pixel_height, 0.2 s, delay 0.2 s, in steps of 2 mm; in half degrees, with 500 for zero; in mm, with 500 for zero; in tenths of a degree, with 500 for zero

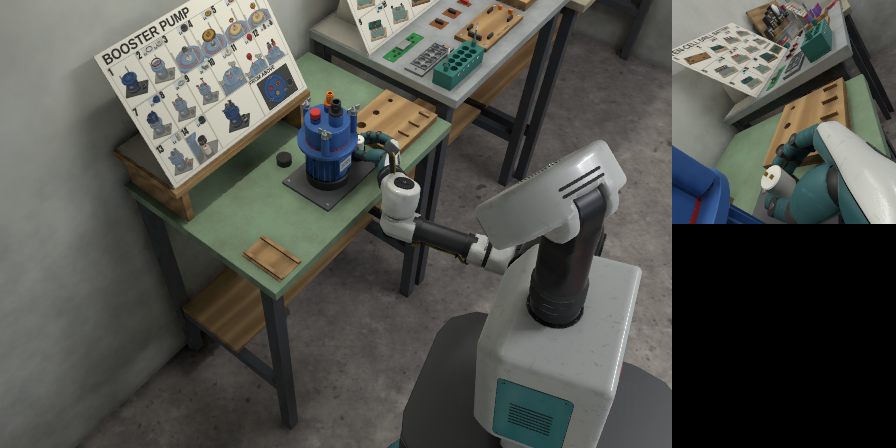R 54 1065 1114, -74 26 62, 65 6 76, 28, tips 16 24 124, 25 66 126, 7 67 125, -10 43 56, -22 42 51. Base. Camera 1898, 0 77 63, 100 0 0

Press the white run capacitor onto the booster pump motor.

R358141418494494484507t500497500i500504500m500503500r500498504l500499502 B500500500
